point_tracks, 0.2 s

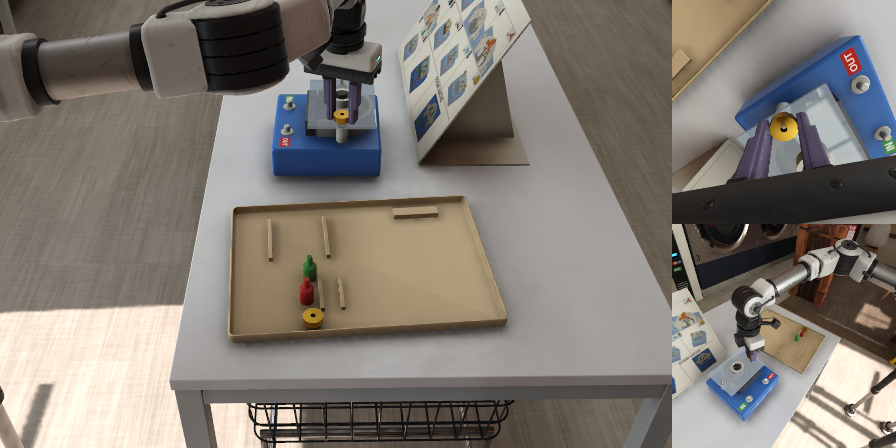R 10 -178 1206, 0 77 64, -93 -23 27, 27. Base. Camera 750, 0 -77 -64
0: (341.8, 43.1, 1.129)
1: (354.9, 114.7, 1.200)
2: (327.6, 109.2, 1.213)
base: (0.000, 0.000, 0.000)

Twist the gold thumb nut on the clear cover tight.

0: (341.1, 43.2, 1.129)
1: (344.2, 114.9, 1.199)
2: (336.0, 109.7, 1.211)
